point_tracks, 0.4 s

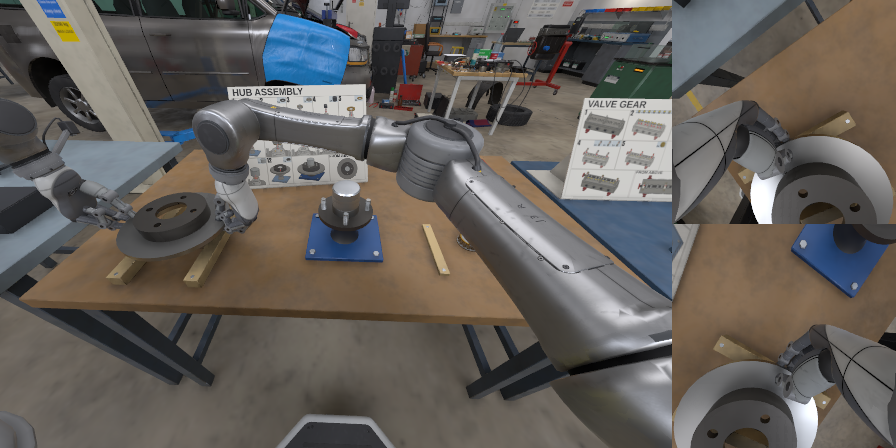R -268 -11 520, -79 40 47, 61 63 49, 3, tips 19 48 130, 27 68 136, 7 67 137, -11 47 60. L -471 -16 522, 79 43 43, 61 -61 -51, 3, tips 19 -49 130, 25 -68 136, 7 -67 137, -11 -46 60. Base. Camera 415, 0 -74 -67
0: (251.3, 194.5, 0.463)
1: (215.3, 215.1, 0.514)
2: (223.9, 221.4, 0.525)
3: (0.019, 0.048, 0.130)
4: (0.027, 0.068, 0.136)
5: (0.007, 0.067, 0.137)
6: (-0.011, 0.047, 0.060)
10: (65.7, 190.8, 0.471)
11: (133.8, 213.2, 0.517)
12: (132.3, 219.2, 0.528)
13: (0.019, -0.049, 0.130)
14: (0.025, -0.068, 0.136)
15: (0.007, -0.067, 0.137)
16: (-0.011, -0.046, 0.060)
base: (0.000, 0.000, 0.000)

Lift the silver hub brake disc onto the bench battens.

0: (257.1, 208.1, 0.484)
1: (222.6, 227.1, 0.536)
2: (229.6, 232.1, 0.545)
3: (0.025, 0.088, 0.101)
4: (0.020, 0.035, 0.120)
5: (0.004, 0.034, 0.117)
6: (-0.011, 0.046, 0.060)
10: (76.1, 203.8, 0.492)
11: (140.5, 224.8, 0.540)
12: (139.1, 229.7, 0.550)
13: (0.024, -0.089, 0.100)
14: (0.020, -0.034, 0.120)
15: (0.004, -0.035, 0.117)
